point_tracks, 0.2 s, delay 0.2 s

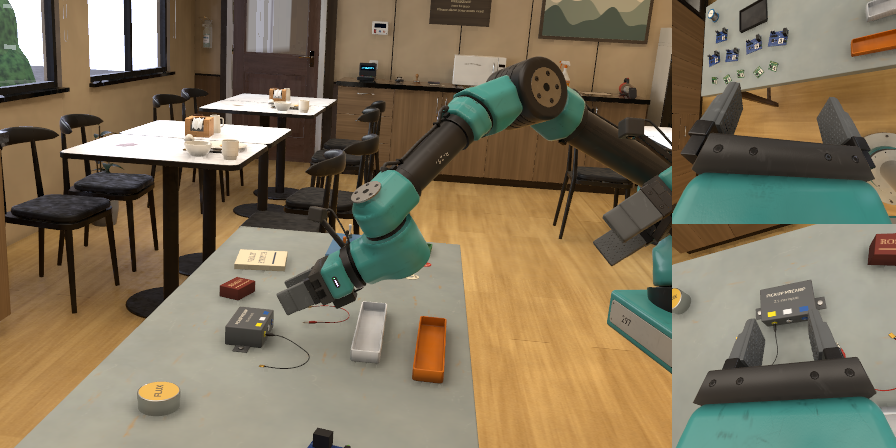R -70 114 1206, -88 42 21, 13 -22 97, 55. L 336 16 904, -84 54 1, 21 31 93, 94. Camera 499, 5 -97 -25
0: (357.9, 263.5, 1.180)
1: (287.0, 301.5, 1.170)
2: (295.7, 286.9, 1.242)
10: (698.8, 181.8, 0.902)
11: (608.5, 249.1, 0.957)
12: (621.3, 221.5, 0.851)

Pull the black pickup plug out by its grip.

0: (353.5, 279.4, 1.168)
1: (280.8, 315.9, 1.159)
2: (290.2, 299.5, 1.231)
10: (698.9, 181.8, 0.902)
11: (608.5, 249.0, 0.956)
12: (621.3, 221.5, 0.851)
